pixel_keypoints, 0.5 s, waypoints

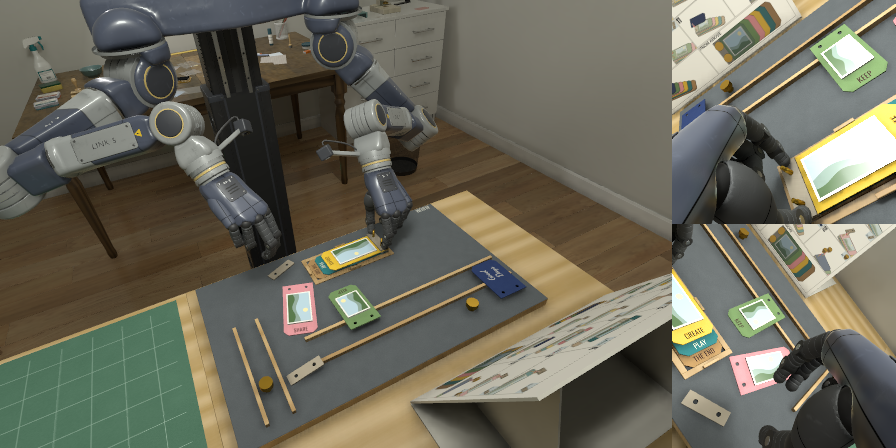R -139 35 700, 7 78 62, 77 35 -53, 41, tips 15 19 124, 23 75 125, 6 75 125, -10 40 66, -22 39 60. L 89 27 808, -2 81 59, -43 -54 73, 27, tips 15 -15 124, 15 -70 125, 6 -45 63, -10 -42 56, -22 -42 51. Base. Camera 571, -6 -79 -61

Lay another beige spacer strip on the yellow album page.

R425474479421551475456562489t500494500i500505500m500505500r500501499l500500500 L547443500535508504549530496t500503500i499487500m500501509r500501506l501502507 B500500500
